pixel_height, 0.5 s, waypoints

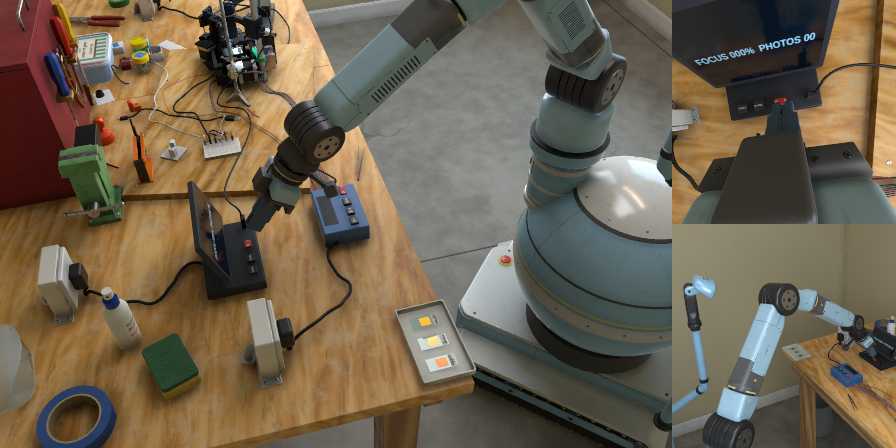R -187 832 835, -55 83 -13, -23 0 97, 4. Camera 904, -3 71 70, 100 4 0

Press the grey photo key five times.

R246259056503500483496
